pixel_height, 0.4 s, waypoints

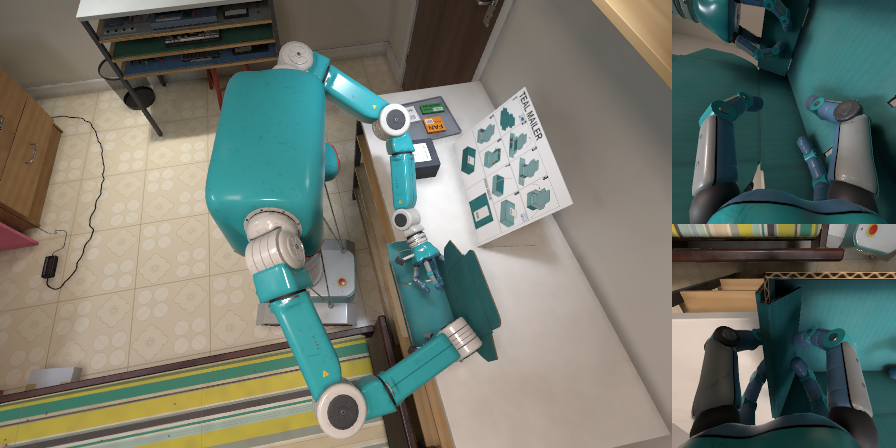R 270 978 124, 7 100 4, 57 -7 82, 33, tips 0 -27 121, 21 0 118, 0 20 118, -27 0 122. L 291 968 300, 41 23 -88, -83 50 -25, 63, tips 0 38 123, 38 0 123, 0 -38 123, -33 0 123. Base. Camera 1014, -1 89 46, 100 1 0

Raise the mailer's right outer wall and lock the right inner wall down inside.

R439349042510499514526t500492502i520500506m500516506r491500502 L438283031497500502496t500500499i500500500m500503500r464500494 B499500500
